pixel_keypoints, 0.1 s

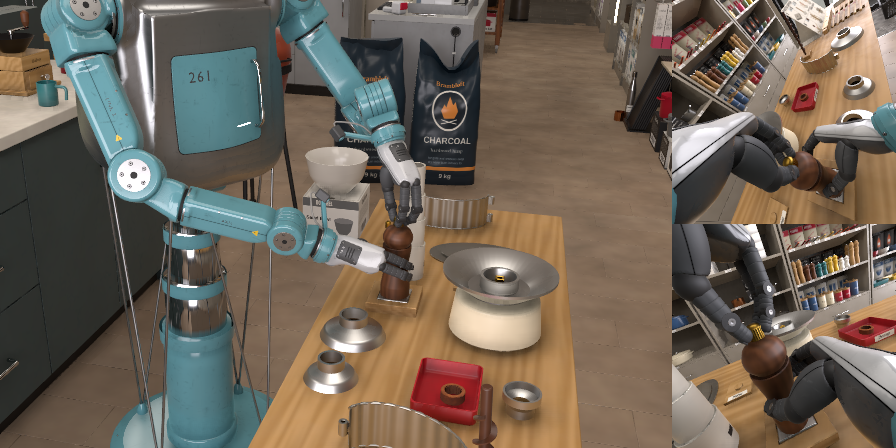R 113 76 1473, 64 25 72, 67 28 -69, 38, tips 15 21 124, 21 73 125, 4 75 126. L 115 -12 1438, -1 92 39, -54 -34 77, 10, tips 16 -34 123, 24 -59 125, 6 -60 124. Base. Camera 1490, 2 -92 -38

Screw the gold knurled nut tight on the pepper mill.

R519537500550554497566564504t500520495i500488498m500492498 L564395500560485498562491501t501484494i498509497m500506498 B500500500
